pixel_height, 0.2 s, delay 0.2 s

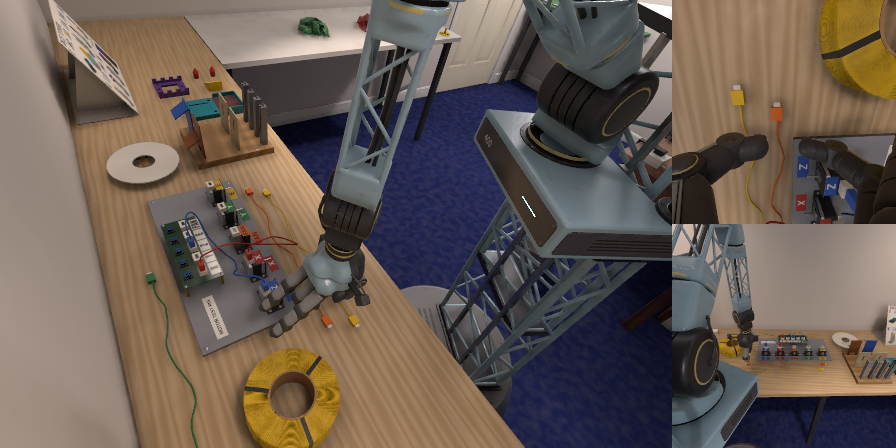R 62 686 422, -6 100 -3, -89 -6 -46, 31, tips 0 -28 158, 30 125 157, 0 26 160, -30 125 157. Base. Camera 762, 9 72 69, 99 -12 0

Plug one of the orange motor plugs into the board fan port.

R324307053500504500499t500500500i500499501m500500500r500500500 B500500500
